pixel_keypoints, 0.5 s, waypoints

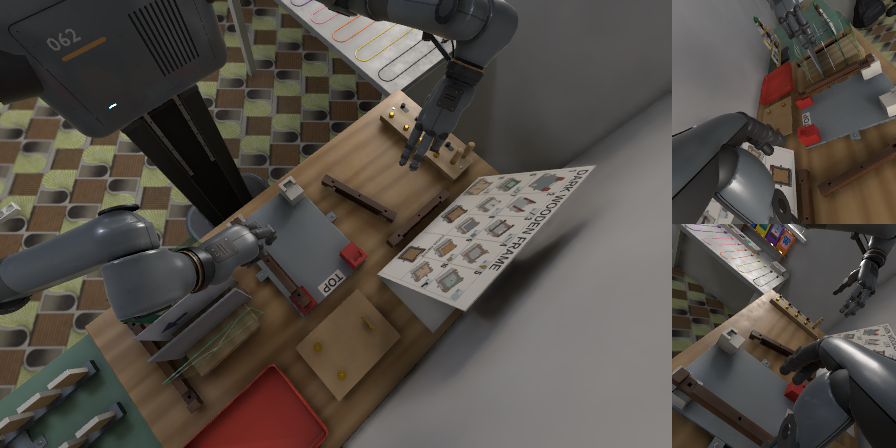R -173 56 600, -2 32 95, 73 -65 23, 85, tips 17 -4 124, 28 97 125, 6 97 125, -13 41 67. L 174 -172 666, -4 35 94, 45 -83 33, 96, tips 17 13 122, 29 -106 123, 6 -107 125, -13 -40 67. Base. Camera 805, 4 -34 -94

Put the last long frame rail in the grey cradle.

R271649383288688403343616410t500500500i500500500m500500500r500500500 L602314498592345499572407499t500500500r500500500 B500500500
